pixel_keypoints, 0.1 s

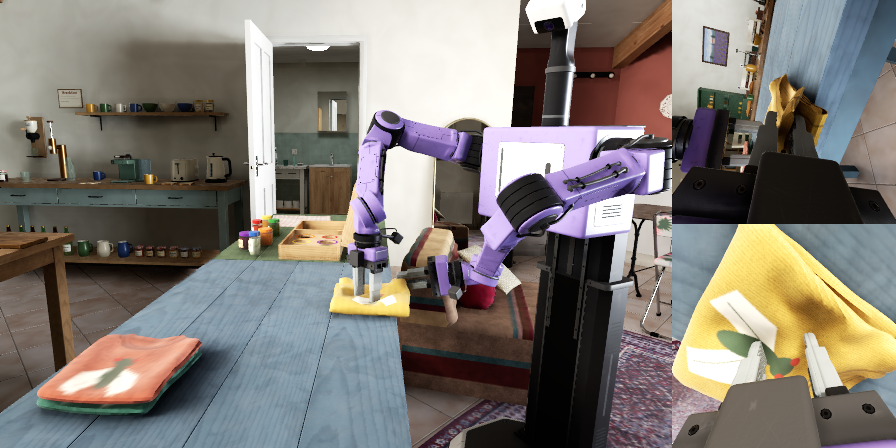R 77 172 1101, 0 98 19, -65 -14 75, 45. L 173 147 1170, -96 15 25, 20 96 20, 17. Base. Camera 1197, 0 -98 -19

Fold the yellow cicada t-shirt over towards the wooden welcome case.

R530532500539608500521598500 L612574500567592500564572500 B500500500
